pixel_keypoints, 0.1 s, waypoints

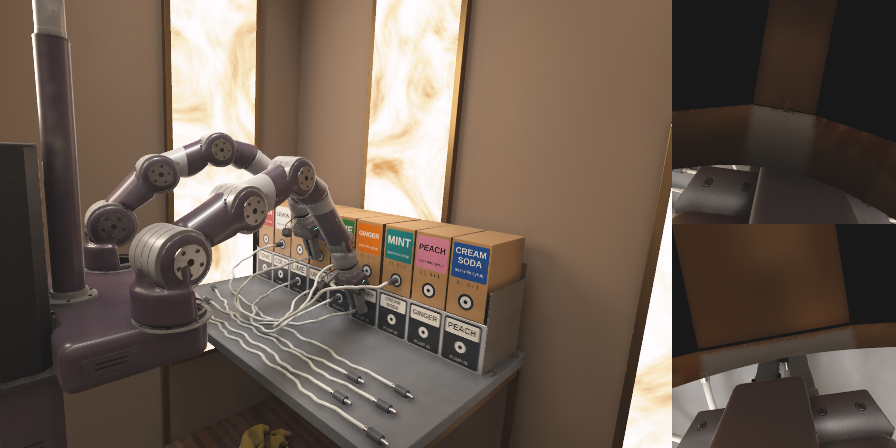R 67 247 1164, 25 88 42, 69 14 -71, 16. L -71 101 1298, 23 88 42, 69 16 -71, 16. Base. Camera 488, 5 -99 -16

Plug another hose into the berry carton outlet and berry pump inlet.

R511574499519620496524624506 L467497499480545505476543496 B501500500
